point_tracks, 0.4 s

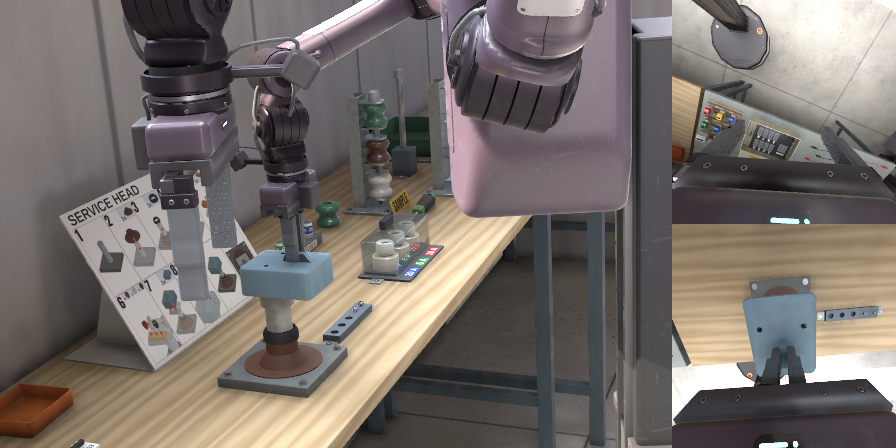R -64 44 1751, 9 95 30, 40 -31 86, 9. L -100 26 889, 8 95 30, -9 31 -95, 110. Base. Camera 1590, -8 -95 -30
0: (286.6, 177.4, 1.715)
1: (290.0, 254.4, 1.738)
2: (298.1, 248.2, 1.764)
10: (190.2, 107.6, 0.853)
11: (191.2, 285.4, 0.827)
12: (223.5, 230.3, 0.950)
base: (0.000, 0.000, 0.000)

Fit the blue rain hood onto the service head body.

0: (286.6, 177.3, 1.715)
1: (287.9, 255.9, 1.732)
2: (300.0, 246.5, 1.770)
10: (190.2, 107.5, 0.853)
11: (191.1, 285.3, 0.827)
12: (223.5, 230.2, 0.951)
